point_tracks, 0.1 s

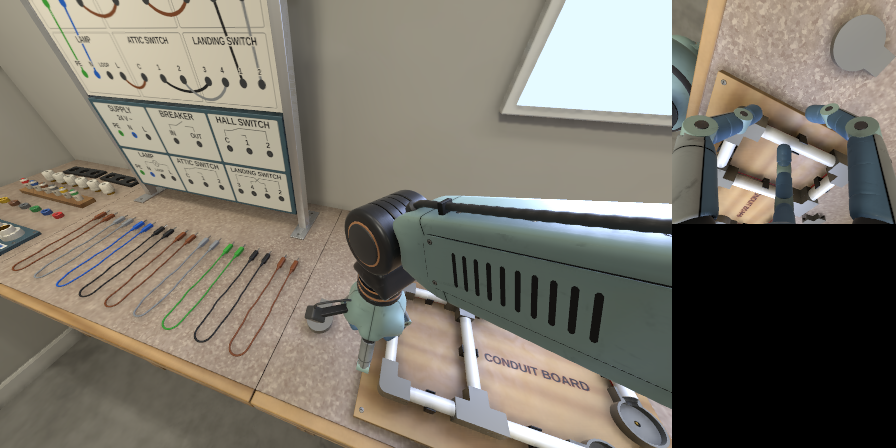R 59 202 397, 1 78 63, 31 -60 74, 52, tips 0 -34 146, 29 17 147, -29 17 146. Base. Camera 483, 0 -76 -65
0: (375.5, 299.1, 0.321)
1: (363.8, 358.6, 0.370)
2: (372.1, 318.6, 0.424)
3: (0.000, -0.034, 0.146)
4: (0.029, 0.017, 0.147)
5: (-0.029, 0.017, 0.146)
base: (0.000, 0.000, 0.000)

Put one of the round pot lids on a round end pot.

0: (342.2, 280.0, 0.347)
1: (335.3, 337.0, 0.398)
2: (346.5, 301.6, 0.451)
4: (0.030, 0.018, 0.147)
5: (-0.029, 0.018, 0.147)
